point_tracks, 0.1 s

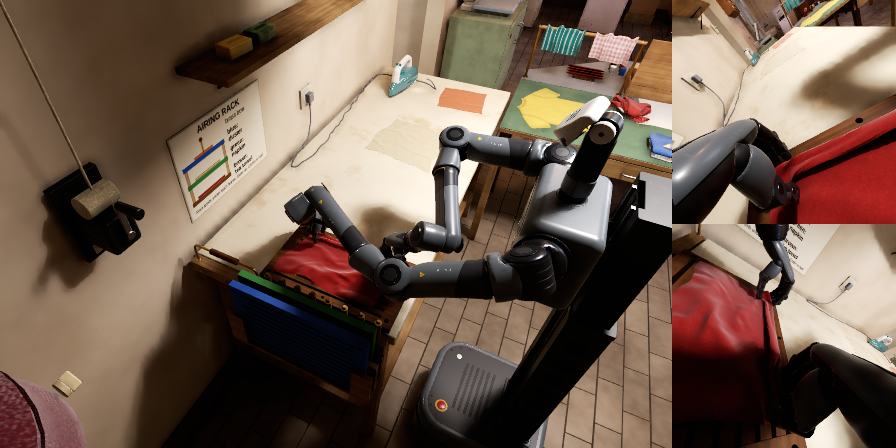R 176 116 1315, 0 73 69, -49 -60 63, 31, tips 17 23 124, 26 70 124, 6 70 125, -14 68 121. L -59 34 1402, 0 73 68, -28 66 -70, 31, tips 17 -23 124, 26 -70 125, 6 -70 124, -14 -68 121. Base. Camera 1885, 0 -72 -69
0: (395.5, 233.1, 1.232)
1: (396.5, 266.0, 1.299)
2: (387.1, 255.3, 1.331)
3: (0.017, 0.023, 0.124)
4: (0.026, 0.070, 0.124)
5: (0.006, 0.070, 0.125)
6: (-0.014, 0.068, 0.121)
10: (316.1, 205.9, 1.320)
11: (314.8, 238.7, 1.385)
12: (319.5, 228.3, 1.420)
13: (0.017, -0.023, 0.124)
14: (0.026, -0.070, 0.125)
15: (0.006, -0.070, 0.124)
16: (-0.014, -0.068, 0.121)
base: (0.000, 0.000, 0.000)

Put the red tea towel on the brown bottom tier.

0: (395.6, 232.9, 1.233)
1: (396.7, 265.8, 1.299)
2: (387.3, 255.2, 1.331)
4: (0.026, 0.071, 0.125)
5: (0.006, 0.070, 0.124)
6: (-0.014, 0.070, 0.121)
10: (316.5, 206.0, 1.320)
11: (315.2, 238.6, 1.385)
12: (319.9, 228.3, 1.420)
16: (-0.015, -0.071, 0.121)
